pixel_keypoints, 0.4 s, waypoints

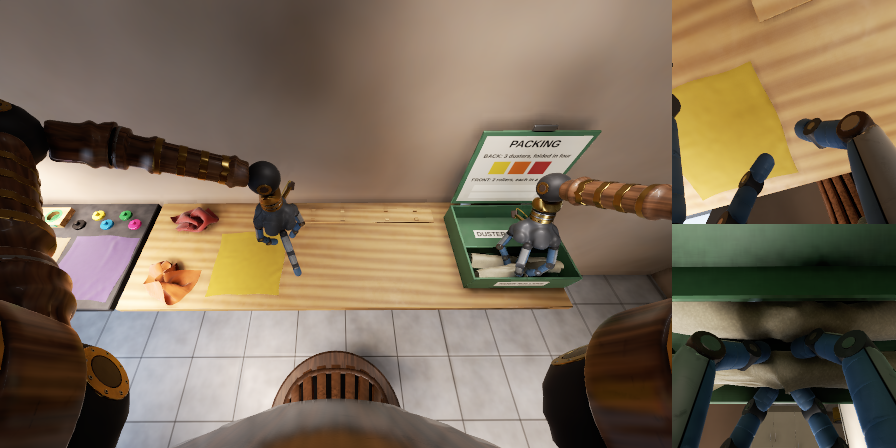R 616 144 867, 0 88 48, 71 34 -62, 43, tips 0 -33 178, 31 -8 177, -5 29 177, -29 7 177. L -176 45 862, 0 55 83, 91 -35 23, 39, tips 0 30 179, 143 0 160, 0 -30 178, -145 0 159. Base. Head 0 56. Camera 871, 0 -55 -83

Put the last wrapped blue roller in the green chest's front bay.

R693520505673560499689570509t500517492i476508488m505479490r521493489 L440488501456513502436524500i504500496m500501500r498500499 B500500500
